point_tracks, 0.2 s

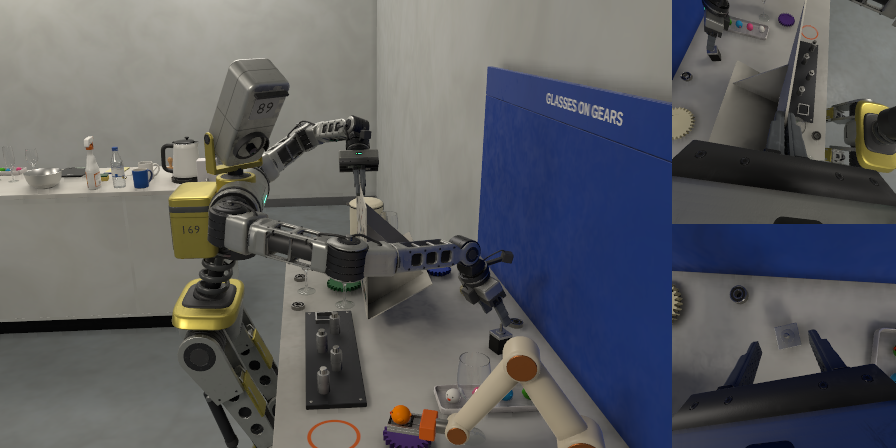R 389 219 1460, 48 76 44, 37 28 -89, 66. L 68 -92 1676, 4 91 -41, -100 4 -1, 3. Base. Camera 769, -2 -95 -31
0: (476.7, 277.6, 1.407)
1: (484.7, 305.9, 1.498)
2: (506.2, 320.7, 1.422)
10: (357.2, 152.7, 1.725)
11: (355.5, 190.1, 1.675)
12: (363.6, 189.8, 1.676)
base: (0.000, 0.000, 0.000)

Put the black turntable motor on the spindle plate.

0: (479.7, 284.0, 1.411)
1: (487.4, 311.9, 1.502)
2: (509.1, 326.8, 1.426)
10: (357.1, 152.5, 1.725)
11: (355.9, 189.8, 1.675)
12: (363.2, 189.5, 1.676)
